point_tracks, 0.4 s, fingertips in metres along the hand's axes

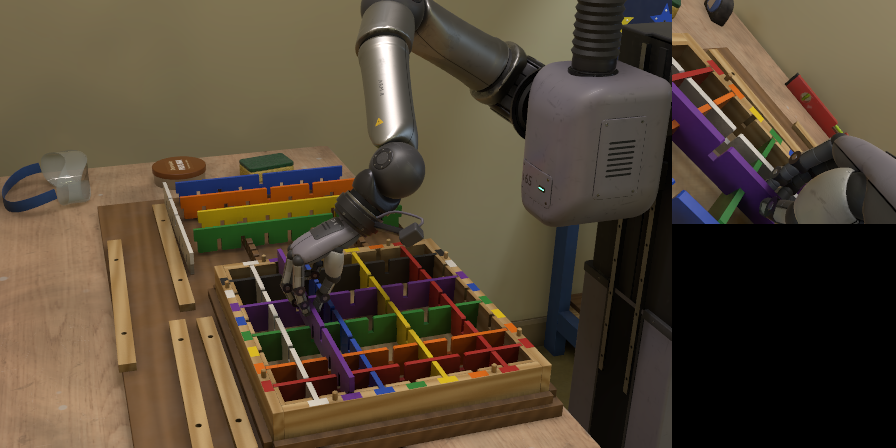R -32 102 1144, -10 93 35, -96 0 -28, 1, tips 12 33 104, 20 46 105, 5 46 104, -8 29 53. Base. Camera 636, 0 -92 -40
0: (318.6, 215.1, 1.101)
1: (317.8, 303.5, 1.146)
2: (301.9, 304.0, 1.141)
3 thumb: (0.012, 0.033, 0.104)
4 index: (0.020, 0.046, 0.105)
5 middle: (0.005, 0.046, 0.104)
6 ring: (-0.008, 0.029, 0.053)
base: (0.000, 0.000, 0.000)

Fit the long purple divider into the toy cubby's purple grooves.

0: (316.2, 218.8, 1.101)
1: (315.2, 307.1, 1.146)
2: (299.7, 307.5, 1.140)
3 thumb: (0.014, 0.051, 0.096)
4 index: (0.018, 0.036, 0.101)
5 middle: (0.005, 0.038, 0.100)
6 ring: (-0.008, 0.029, 0.052)
